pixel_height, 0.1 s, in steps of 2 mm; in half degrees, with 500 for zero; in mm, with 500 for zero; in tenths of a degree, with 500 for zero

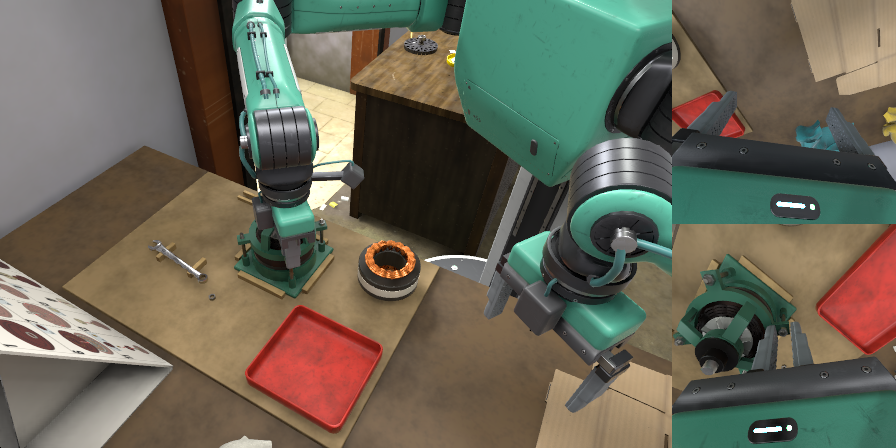R -58 529 483, 0 100 0, 33 0 -94, 17. L 216 432 263, 0 100 0, 46 0 -89, 110. Base. Camera 1446, 1 69 72, 100 -2 0

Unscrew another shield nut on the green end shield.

R290252459500556501500 L533349507500500500500 B500500500
